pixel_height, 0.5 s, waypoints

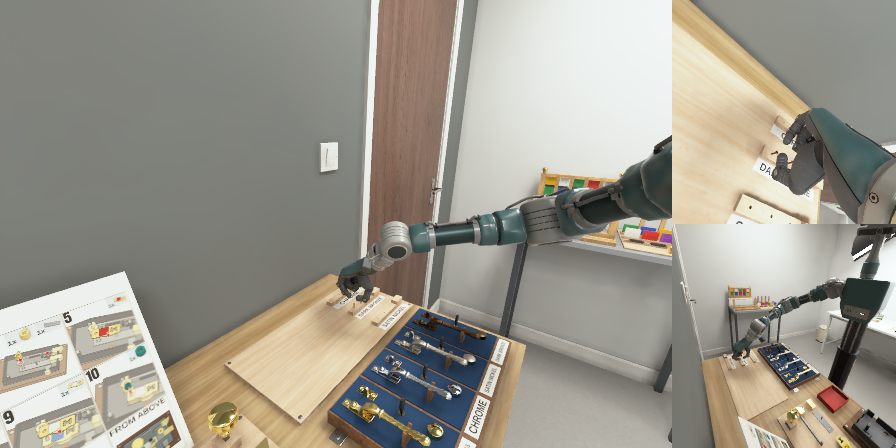R 56 448 729, 3 100 4, -80 0 60, 6, tips 17 32 106, 18 62 108, 6 44 74, -10 40 66, -21 39 59. Base. Camera 484, 0 30 95, 100 -1 0

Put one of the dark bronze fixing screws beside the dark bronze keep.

R353304020500500500501t500499500i500500500m500500500r500500499l500500500 B500500500
